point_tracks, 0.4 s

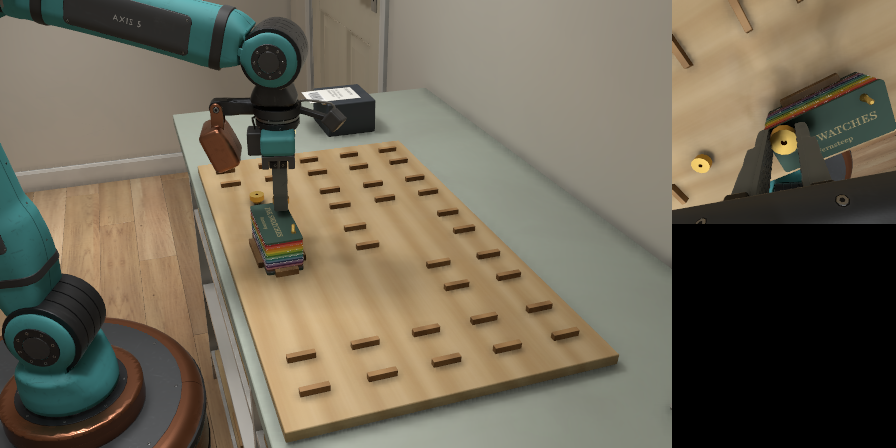R -84 -40 1046, 0 87 49, 6 49 -87, 23. Camera 565, 0 -87 -49
0: (276.8, 123.1, 0.987)
1: (280.0, 190.6, 1.065)
2: (279.8, 203.4, 1.028)

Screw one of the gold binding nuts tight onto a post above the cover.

0: (276.8, 123.7, 0.988)
1: (280.0, 189.3, 1.071)
2: (279.8, 206.0, 1.022)
